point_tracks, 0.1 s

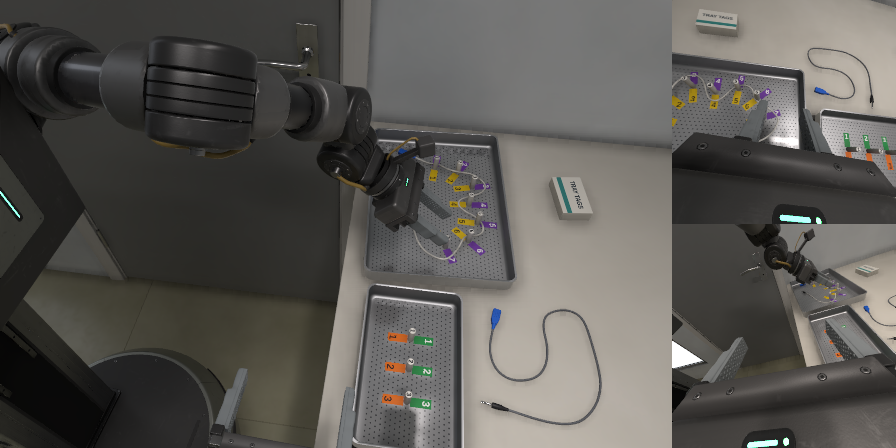R -46 186 577, 14 -59 80, 99 16 -5, 110. L 170 2 846, 74 53 41, -23 78 -59, 45. Camera 773, 0 -61 -79
0: (267.0, 500.6, 0.481)
1: (235.9, 380.4, 0.580)
2: (351.2, 401.2, 0.573)
10: (388.4, 182.4, 0.796)
11: (437.9, 239.9, 0.827)
12: (442.2, 208.8, 0.865)

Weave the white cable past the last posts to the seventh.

0: (266.8, 500.0, 0.481)
1: (235.7, 380.0, 0.580)
2: (351.1, 400.8, 0.573)
10: (374.5, 160.5, 0.765)
11: (426.1, 222.8, 0.793)
12: (431.6, 188.7, 0.835)
